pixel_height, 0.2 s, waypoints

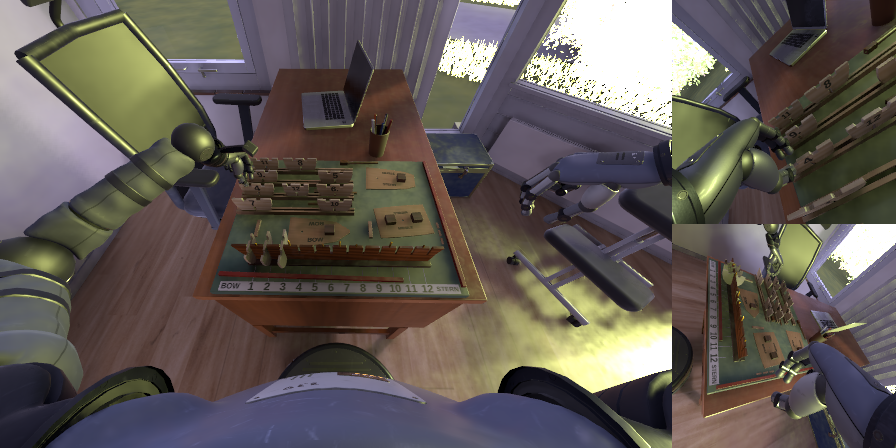R 369 317 250, 0 100 0, -76 0 66, 20, tips 15 29 125, 24 64 125, 6 64 125, -10 40 66, -21 39 60. L -265 466 491, 0 100 0, -1 0 -100, 16, tips 15 -31 124, 24 -62 126, 7 -62 125, -10 -40 66, -22 -39 60. Base. Head 0 54. Camera 568, 0 82 58, 100 0 0

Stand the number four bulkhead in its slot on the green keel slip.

R540211251500501499499t500500500i500500500m500500500r500500500l500500500 L247182087500500500501t500500500i500500500m500500500r500500499l500500500 B500500500
